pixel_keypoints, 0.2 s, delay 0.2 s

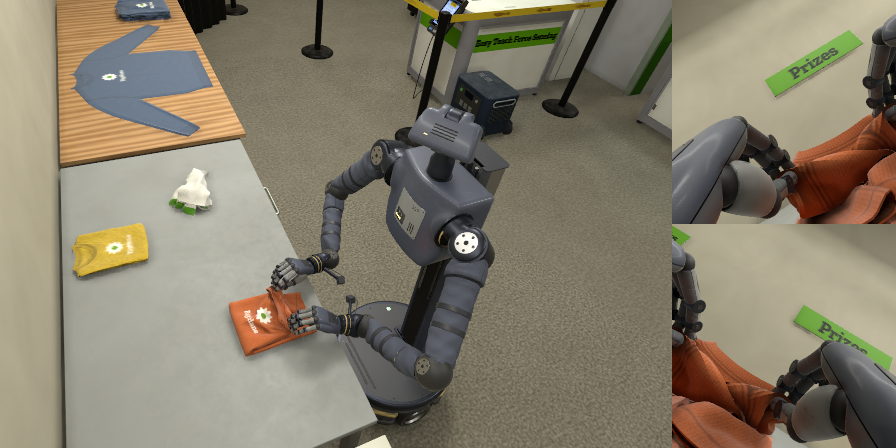R -182 207 1445, -74 65 -18, -23 -50 -84, 0, tips 18 47 121, 21 59 126, 4 55 125, -13 53 121, -28 55 110. L -127 300 1356, -94 32 14, 32 65 69, 0, tips 19 -48 121, 21 -62 126, 4 -56 124, -12 -54 122, -27 -56 109. Base. Camera 2026, 8 -72 -69

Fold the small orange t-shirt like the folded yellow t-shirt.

R471555496445596504441590493t497483503i500504499m500509501r500511500l500510500 L494627496460650503455641493t496518504i500501499m500494501r500492500l500491500 B500500500
